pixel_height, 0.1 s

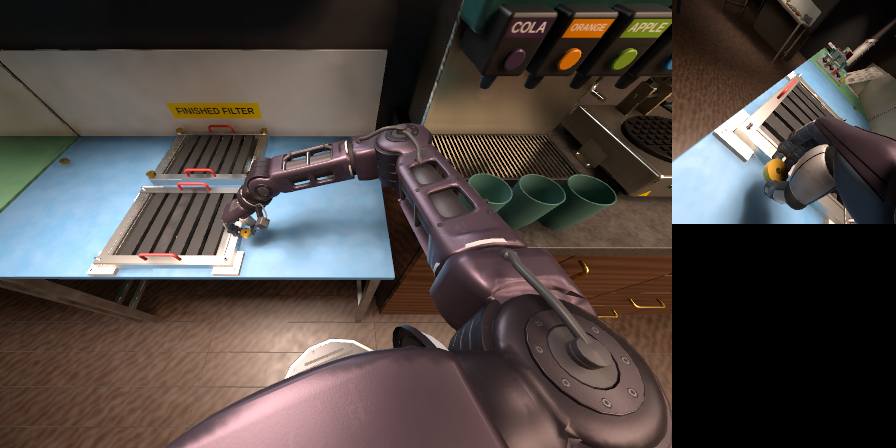R -237 495 311, 0 100 0, -100 0 -3, 18, tips 13 21 104, 21 53 106, 5 51 105, -9 36 47, -18 35 43. Base. Head -20 56. Camera 572, 0 83 56, 100 0 0

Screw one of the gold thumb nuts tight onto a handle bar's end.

R227243075500475500485t501512497i498490497m500496498r500500500l500500500 E501500
